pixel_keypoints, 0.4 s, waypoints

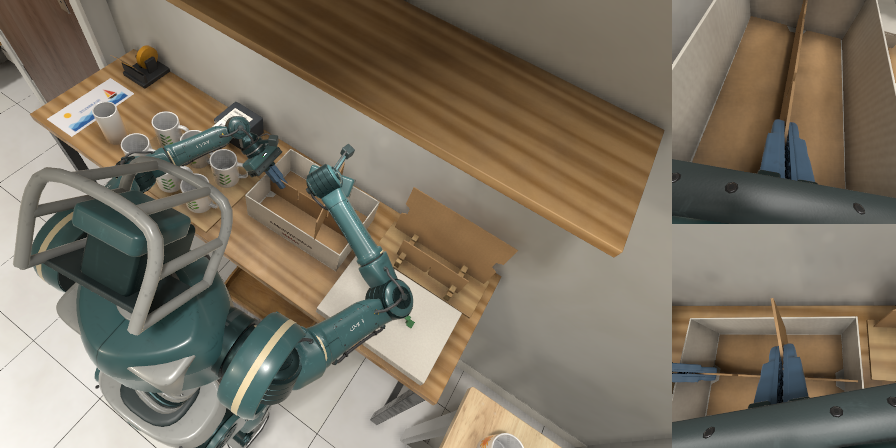R 1 -116 1151, 13 -10 99, 93 35 -9, 2. L -163 -122 1291, 54 72 44, -54 70 -47, 2. Base. Camera 1149, 11 -50 -86

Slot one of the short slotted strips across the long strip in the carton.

R493436539497434534502437535 L421392499444441501447437498
